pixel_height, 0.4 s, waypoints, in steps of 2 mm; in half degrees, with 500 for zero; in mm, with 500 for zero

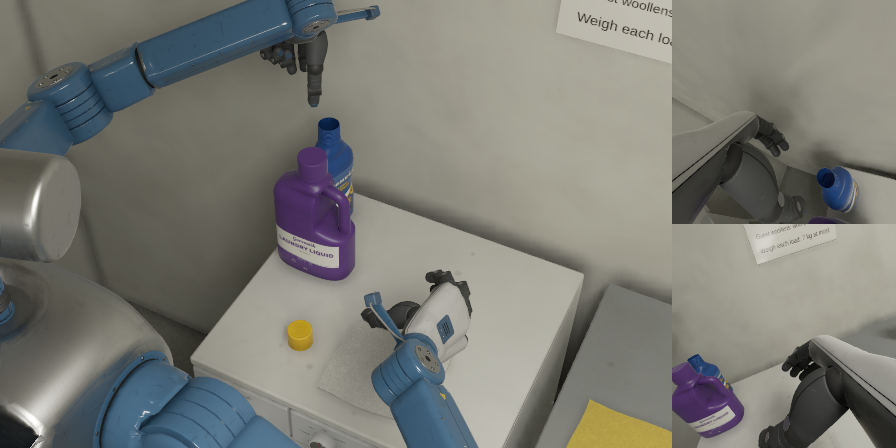R 93 1274 1083, -37 59 71, 86 -6 50, 108, tips 21 2 177, 30 132 178, 6 131 178, -18 132 173, -39 132 153. L -77 1130 1506, -1 100 -1, 29 0 -96, 85, tips 22 -13 177, 34 -120 178, 9 -119 178, -14 -57 94, -30 -56 84. Camera 2354, -1 71 70, 100 2 0

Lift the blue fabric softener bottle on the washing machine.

R388332518518512516501t500500500i500499500m500501500r500500500l500502500 L328097590500491499499t500500500i500499500m500500500r500500500l500500500
